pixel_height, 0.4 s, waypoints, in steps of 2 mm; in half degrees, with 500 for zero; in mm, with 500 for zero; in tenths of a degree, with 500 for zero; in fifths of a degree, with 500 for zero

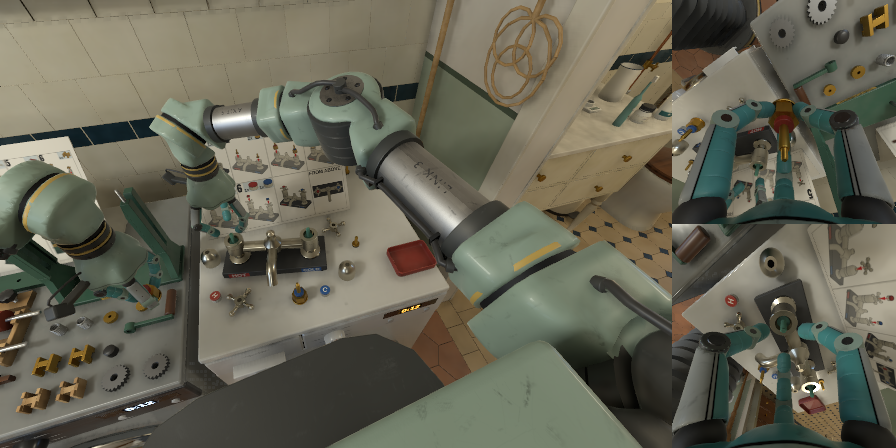R -245 481 417, 0 100 0, 71 0 71, 39, tips 0 -27 147, 23 14 147, -24 14 147. L -348 476 245, 0 100 0, -95 0 -30, 24, tips 0 20 147, 18 -10 146, -17 -10 147. Base. Head -22 49. Camera 1481, 0 75 66, 100 0 0

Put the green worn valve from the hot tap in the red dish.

R228230489500500500489t500505500i495497500m506497500 L145292503500500500486t500485493i483511490m519513489 E500500
